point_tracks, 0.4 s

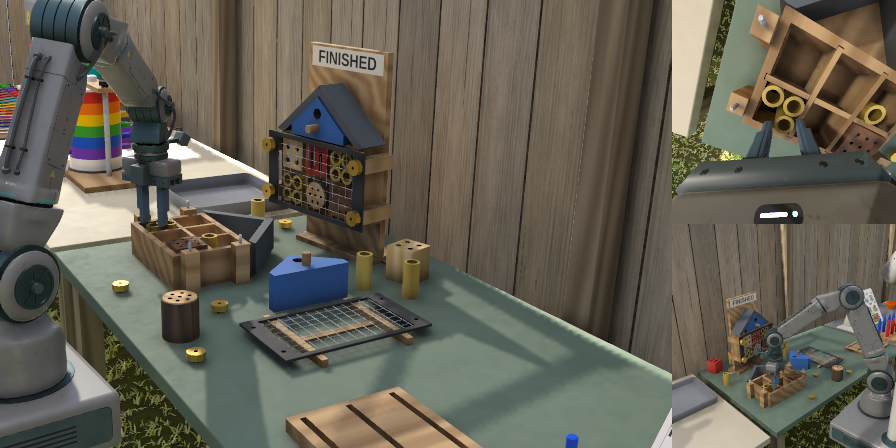R -357 -12 1691, -3 95 30, 88 16 -44, 34. Base. Camera 597, 3 -95 -30
0: (150.3, 157.2, 1.654)
1: (142.0, 214.8, 1.703)
2: (163.6, 219.2, 1.679)
base: (0.000, 0.000, 0.000)

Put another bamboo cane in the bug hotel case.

0: (155.0, 136.0, 1.630)
1: (146.4, 195.0, 1.678)
2: (168.6, 199.2, 1.655)
